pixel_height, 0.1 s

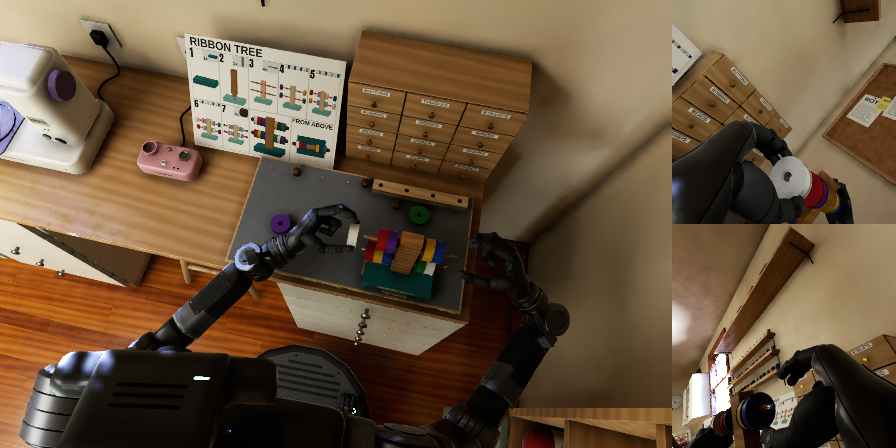R 270 847 279, -97 0 25, 16 -77 62, 58, tips 15 10 124, 23 83 126, 6 83 125, -10 40 66, -21 39 60. L 28 849 336, 96 -9 -25, -21 35 -91, 41, tips 16 -17 124, 24 -74 125, 5 -73 125, -10 -43 56, -22 -42 51. Base. Camera 1059, 0 92 39, 100 0 0

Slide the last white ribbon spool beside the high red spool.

R468258212500500500501t500500500i500500500m500500500r500500500l500500500 L349232211500500500485t503471493i499515497m500514495r500500500l500500500 B500500500
